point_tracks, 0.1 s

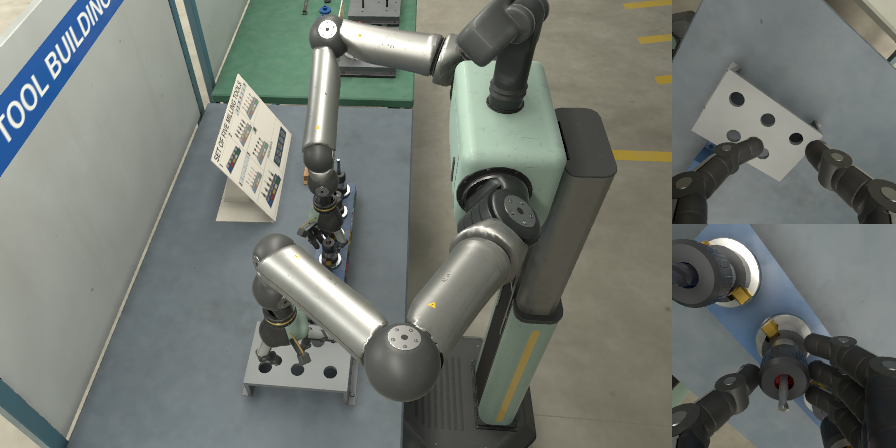R -19 53 1546, 5 67 74, -77 -45 46, 35, tips 0 -27 145, 23 24 147, 0 26 147, -23 23 147. L -95 260 1147, 4 65 76, -90 36 -26, 32, tips 0 26 145, 23 -103 129, 0 -24 146, -23 -102 129. Base. Camera 1346, -5 -66 -75
0: (325.1, 212.4, 1.457)
1: (335.7, 247.2, 1.534)
2: (320.2, 237.8, 1.559)
3: (0.000, -0.027, 0.145)
4: (0.023, 0.024, 0.147)
5: (0.000, 0.026, 0.147)
6: (-0.023, 0.023, 0.147)
10: (281.3, 321.4, 1.056)
11: (276.0, 357.9, 1.140)
12: (299.6, 347.2, 1.154)
13: (0.000, 0.026, 0.145)
14: (0.023, -0.103, 0.129)
15: (0.000, -0.024, 0.146)
16: (-0.023, -0.102, 0.129)
base: (0.000, 0.000, 0.000)

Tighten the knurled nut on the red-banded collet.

0: (325.1, 212.4, 1.457)
1: (332.3, 246.8, 1.536)
2: (323.3, 238.3, 1.558)
3: (0.000, -0.019, 0.143)
4: (0.023, 0.022, 0.146)
5: (0.000, 0.022, 0.146)
6: (-0.023, 0.021, 0.146)
10: (281.2, 321.3, 1.056)
11: (275.8, 357.9, 1.140)
12: (299.7, 347.0, 1.154)
14: (0.023, -0.103, 0.128)
